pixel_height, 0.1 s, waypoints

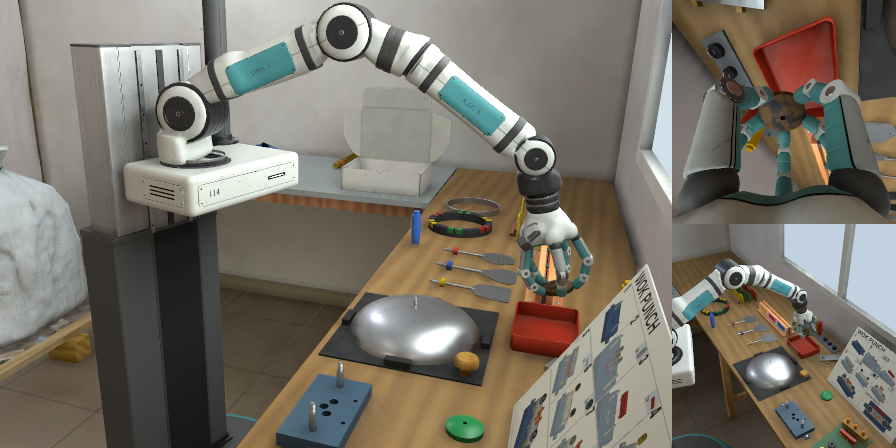R 422 461 1082, 25 97 -7, 8 5 100, 50, tips 0 -34 146, 31 -11 145, 19 26 145, -19 27 146, -33 -11 146. Base. Camera 578, 0 31 95, 100 -1 0

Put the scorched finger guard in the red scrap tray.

R554292095500500500485t500520491i475507487m487479488r515479488l527505487 B499500500
